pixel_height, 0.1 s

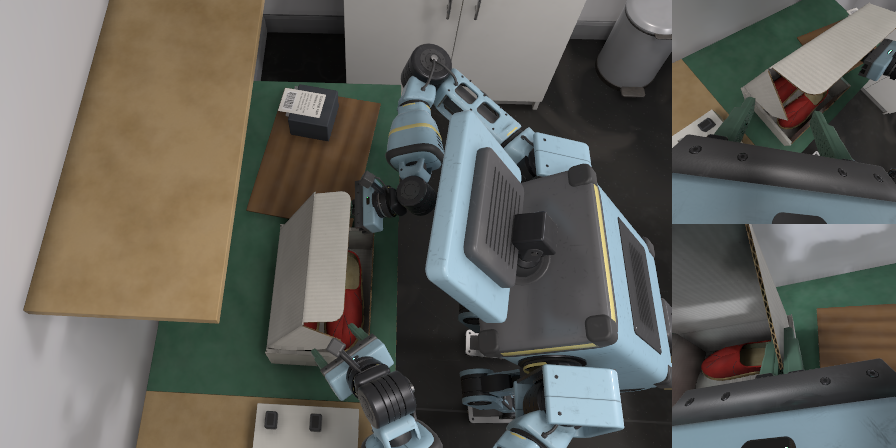R -59 1268 612, -90 44 3, 2 -2 100, 3. L -41 1142 287, -40 69 60, 82 -1 57, 72. Base. Camera 1465, -3 91 42, 100 4 0

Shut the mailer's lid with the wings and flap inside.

R329213197500500500501 L328338345505526503503 B500500500
